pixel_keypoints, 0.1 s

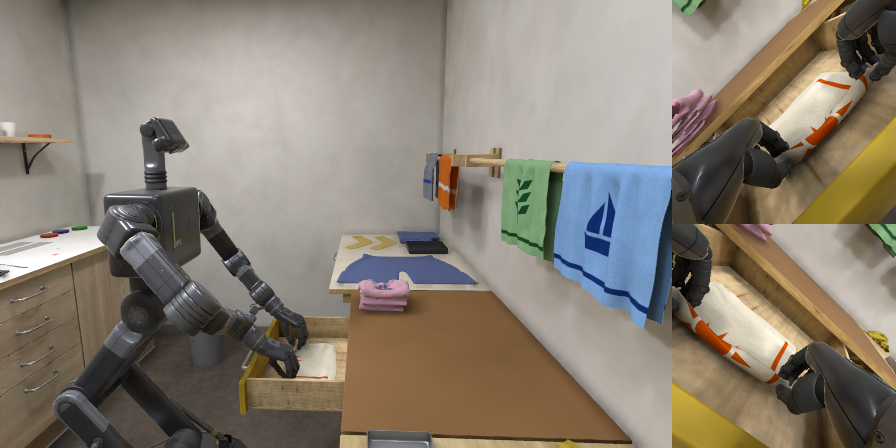R -153 466 1238, 18 97 18, 98 -18 0, 1, tips 14 42 122, 21 59 125, 4 59 125, -13 54 121, -28 55 109. L -141 431 1430, 17 98 12, -93 12 33, 0, tips 18 -44 122, 22 -58 126, 4 -57 125, -13 -51 122, -28 -53 109. Base. Camera 1390, -1 -98 -18

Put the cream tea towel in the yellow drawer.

R441674501446728501450726501t503512495i500490497m500495498r500500500l500500500 L452633501456681501461682501t499486494i499513495m500505498r500499500l500500500 B500500500
